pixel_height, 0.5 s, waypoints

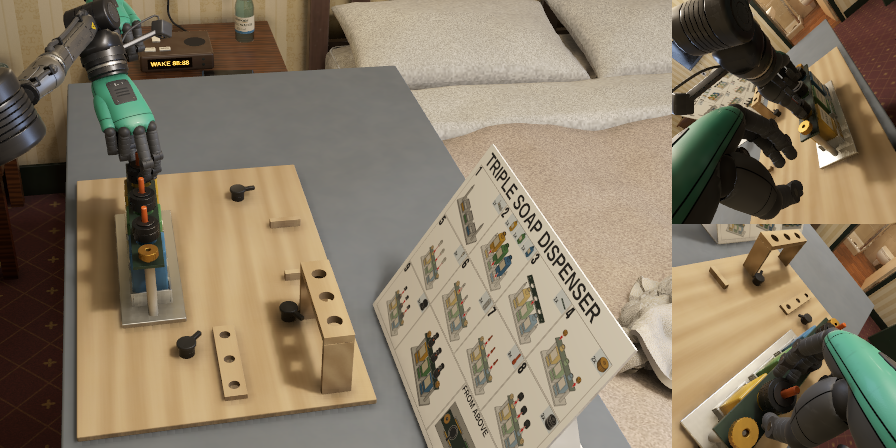R -263 758 1248, 0 100 0, 54 0 -84, 38, tips 15 21 124, 24 73 125, 6 74 126, -10 42 58, -22 41 52. L -328 700 1418, 18 96 -23, -37 28 89, 20, tips 15 -29 125, 24 -64 125, 6 -64 126, -10 -40 66, -21 -39 59. Base. Camera 902, 2 56 82, 100 -4 0

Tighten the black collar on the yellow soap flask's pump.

R138161147500430500501t500500500i500500500m500500500r500498508l501499506 L114077202500500500499t500500500m500500500r500500500l499500499 B500500500
